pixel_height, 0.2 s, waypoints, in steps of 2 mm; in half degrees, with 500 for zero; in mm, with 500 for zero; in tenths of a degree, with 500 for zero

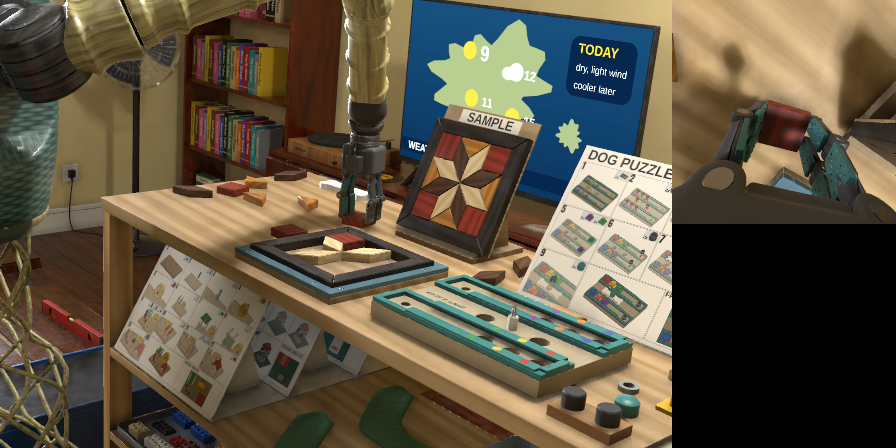R 89 551 1989, 0 100 0, 85 0 -53, 53. Base. Camera 1486, 2 28 96, 100 -7 0

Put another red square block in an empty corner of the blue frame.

R361199482500501500490 B500500500
